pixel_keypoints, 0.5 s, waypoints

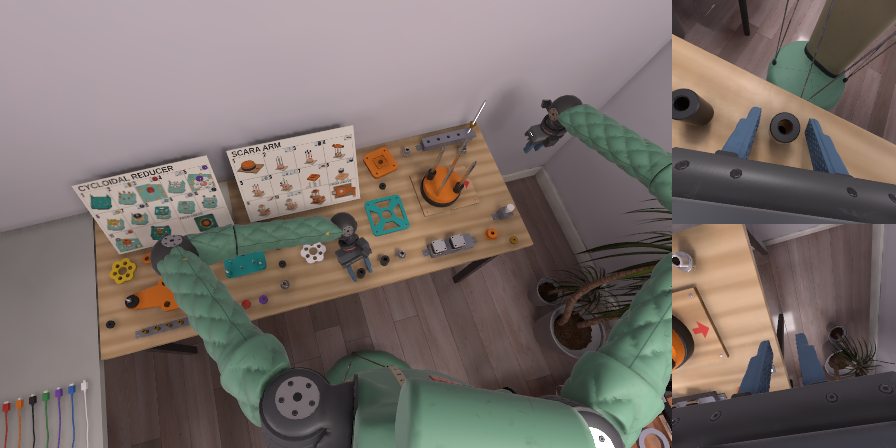R 680 -263 1325, 1 35 94, 97 -24 8, 28. L 89 171 1324, 32 79 52, -87 47 -17, 52. Base. Camera 1329, 0 -35 -94

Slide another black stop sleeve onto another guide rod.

R711356500 L514534503521576505528570500 B500500500
